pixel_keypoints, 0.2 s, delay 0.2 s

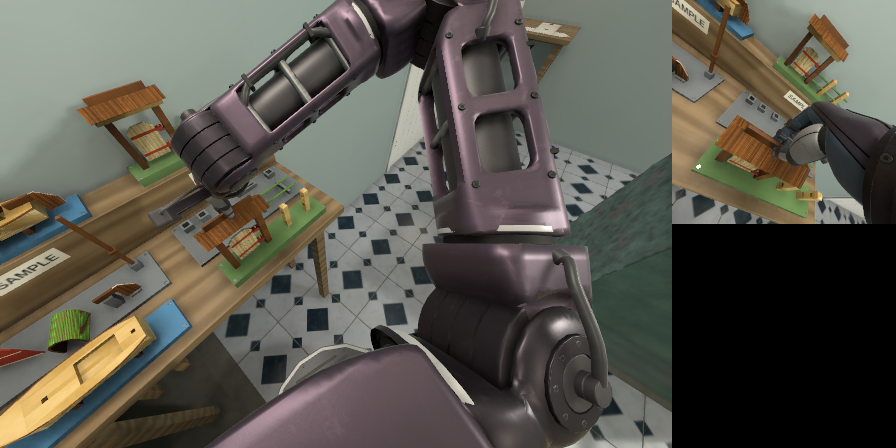R -195 -23 401, -3 57 82, -67 -62 41, 0, tips 12 33 105, 20 45 106, 6 47 105, -8 36 47, -18 35 43. Base. Camera 1285, 0 -59 -81

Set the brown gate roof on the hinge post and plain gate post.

R357393489395486484386468500t500492500i500509500m500509500r500499502l500499501 B500500500
